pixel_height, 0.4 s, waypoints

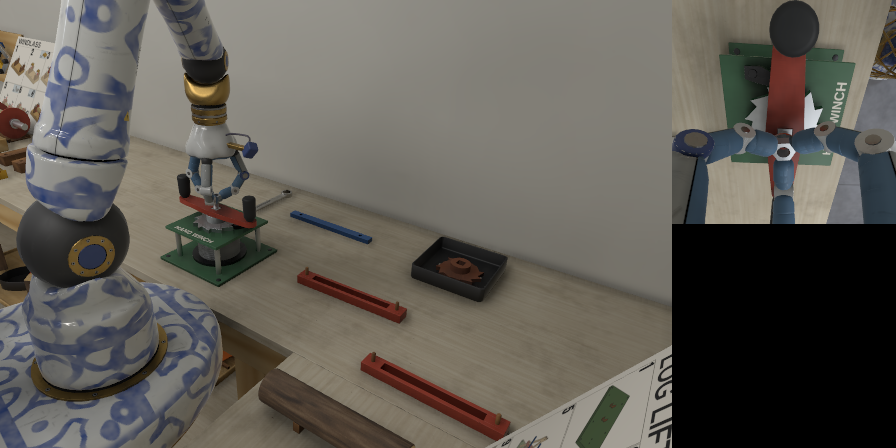R -212 396 860, -1 100 -1, -88 -1 -48, 15, tips 0 -15 132, 15 8 133, -13 7 133. Base. Camera 517, 1 46 89, 100 -3 0

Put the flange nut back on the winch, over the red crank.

R215200118500500500485t500507497i483492486m518493485 B500500500
